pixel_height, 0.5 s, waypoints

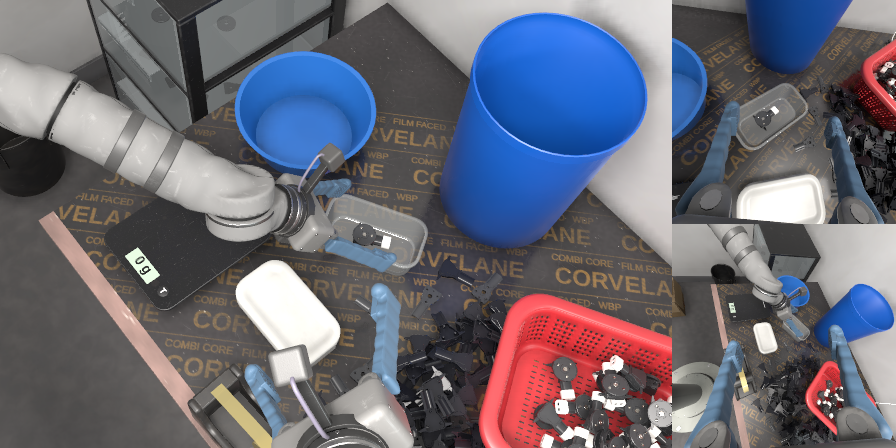R 37 684 218, -7 64 76, 80 -42 43, 124. L 111 1007 500, 66 70 25, 44 -9 -89, 124. Camera 1145, 7 89 44, 100 -7 0

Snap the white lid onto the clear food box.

R321341461500500500500 L326266107502573484500
